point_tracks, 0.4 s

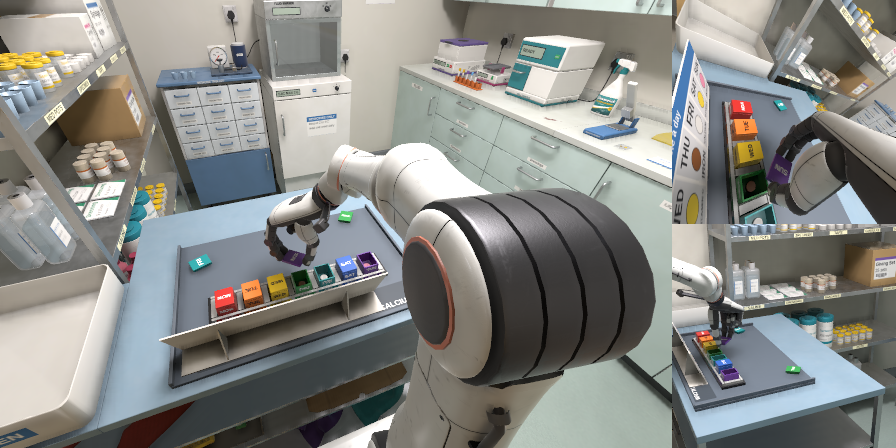R -105 79 744, -1 78 63, -93 -25 28, 47, tips 22 33 176, 34 102 178, 9 102 177, -14 60 80, -31 59 72. Base. Camera 632, 0 -77 -64
0: (289.4, 216.9, 0.669)
1: (305.3, 258.1, 0.735)
2: (281.6, 250.8, 0.754)
3: (0.022, 0.033, 0.176)
4: (0.034, 0.102, 0.178)
5: (0.009, 0.102, 0.177)
6: (-0.014, 0.060, 0.080)
7: (-0.031, 0.059, 0.072)
base: (0.000, 0.000, 0.000)

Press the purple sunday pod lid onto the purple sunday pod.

0: (318.8, 214.4, 0.679)
1: (328.3, 256.1, 0.742)
2: (312.7, 247.0, 0.767)
3: (0.023, 0.044, 0.174)
4: (0.033, 0.096, 0.177)
5: (0.009, 0.097, 0.176)
6: (-0.015, 0.060, 0.080)
